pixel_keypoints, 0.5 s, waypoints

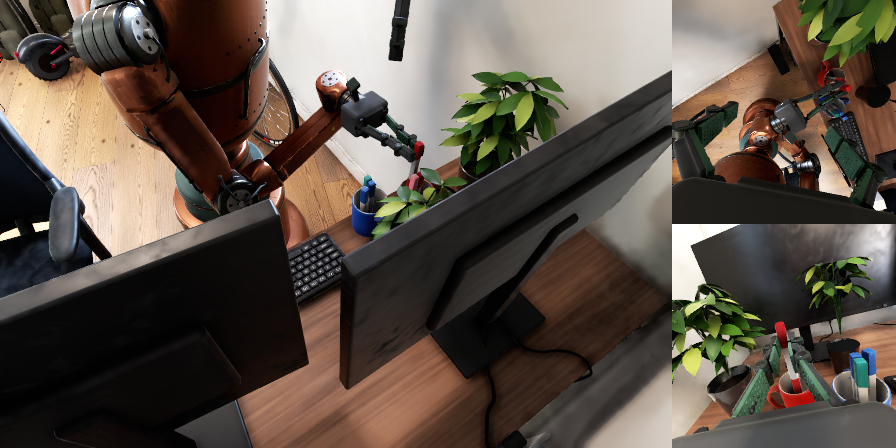R 157 -155 868, 61 62 -49, -79 50 -35, 14. L 123 -367 820, 1 57 82, -17 81 -56, 138. Camera 822, 0 -57 -82

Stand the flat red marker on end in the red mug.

R534376555573416556567422562
